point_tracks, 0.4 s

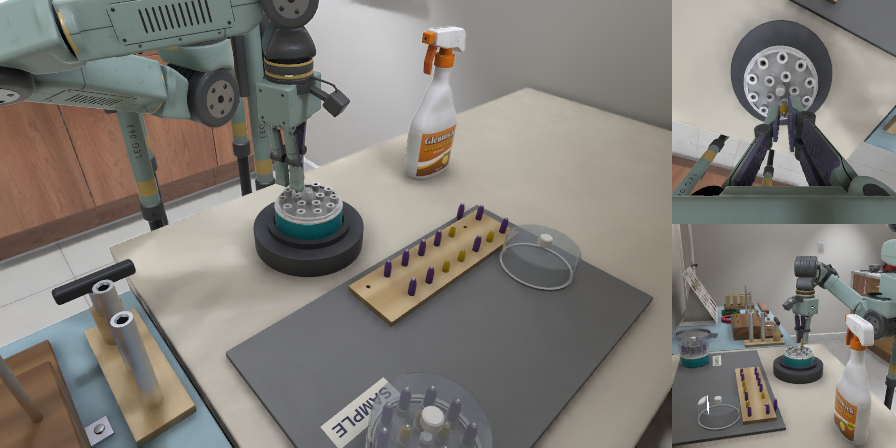R -65 -76 657, -2 80 60, -47 52 -71, 9. Base. Camera 456, 2 -80 -60
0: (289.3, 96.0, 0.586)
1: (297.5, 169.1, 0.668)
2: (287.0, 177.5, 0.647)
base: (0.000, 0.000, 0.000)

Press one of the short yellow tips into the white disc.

0: (290.5, 101.2, 0.589)
1: (297.0, 174.6, 0.668)
2: (289.9, 180.4, 0.654)
